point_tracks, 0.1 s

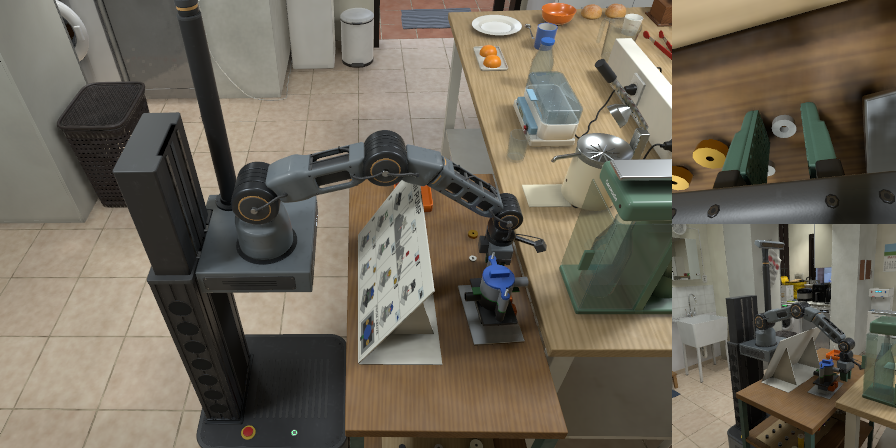R 420 108 1419, 5 72 69, -9 69 -72, 30. Base. Camera 1964, -4 -73 -69
0: (500.2, 231.4, 1.337)
1: (491.7, 256.7, 1.437)
2: (494.1, 270.6, 1.401)
base: (0.000, 0.000, 0.000)

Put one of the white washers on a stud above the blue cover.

0: (500.1, 231.2, 1.336)
1: (492.3, 260.7, 1.426)
2: (493.3, 266.3, 1.412)
base: (0.000, 0.000, 0.001)
